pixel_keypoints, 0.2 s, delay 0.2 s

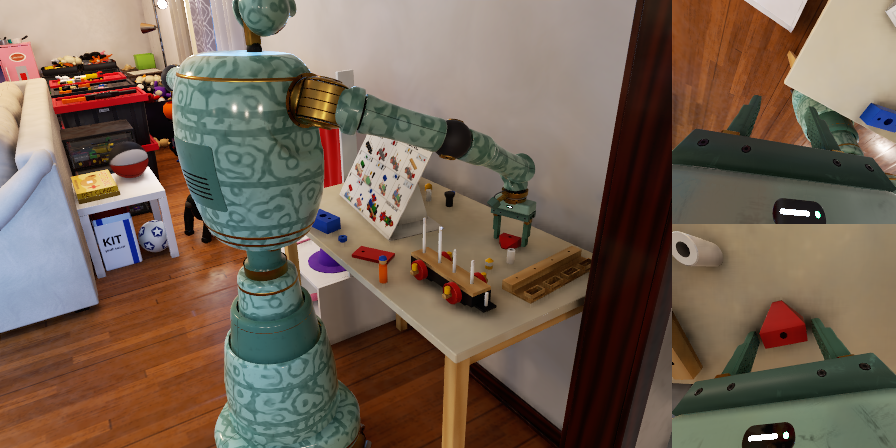R 503 40 1465, 6 90 43, -72 -26 64, 74. L -239 -257 1825, 6 90 42, 69 27 -67, 62. Base. Camera 711, -6 -90 -43

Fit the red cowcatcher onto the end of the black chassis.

R676463500688527500657514500 L429343500 B500500500
